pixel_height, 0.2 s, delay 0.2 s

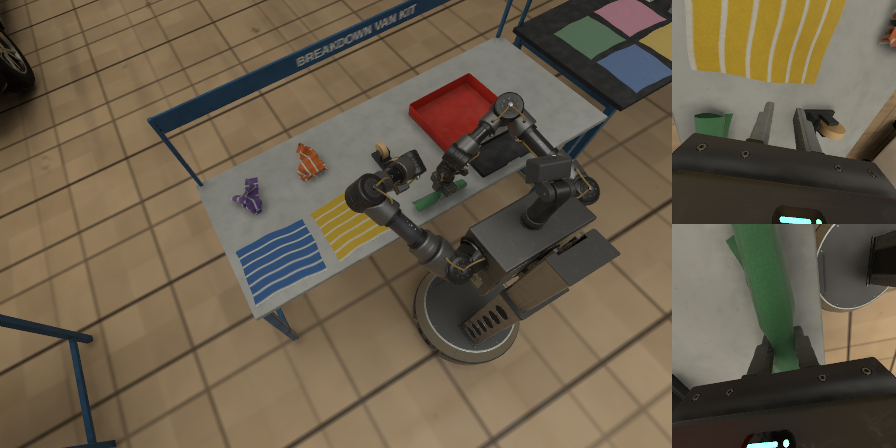R 333 1362 808, 0 100 0, 49 0 -87, 28. L 113 1261 805, -19 93 32, -46 -37 81, 28. Base. Camera 1407, -8 89 45, 100 9 0

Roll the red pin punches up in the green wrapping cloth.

R436191038500500500490 L389184146 B500500500
